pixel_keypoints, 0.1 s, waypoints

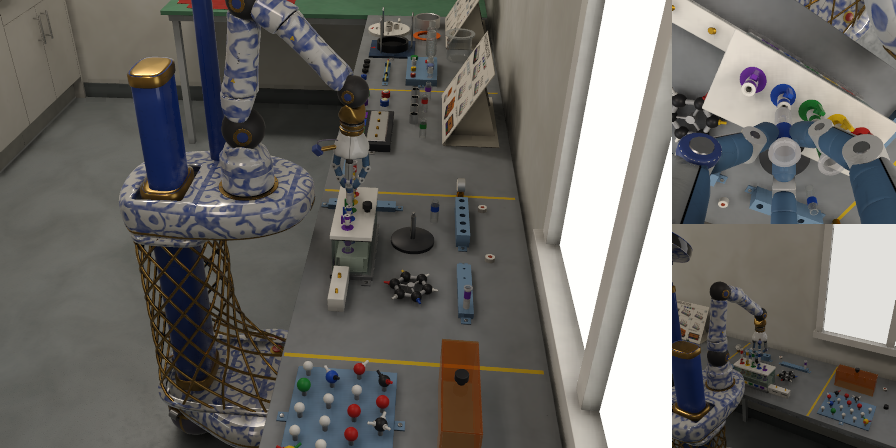R 35 -100 1848, -2 82 57, 12 -56 82, 10, tips 0 -13 146, 12 7 147, -11 6 146. Base. Camera 1173, -1 -83 -55

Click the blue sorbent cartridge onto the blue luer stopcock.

R513378501512444503512438499t500510495i487491492m513493493 B500500500
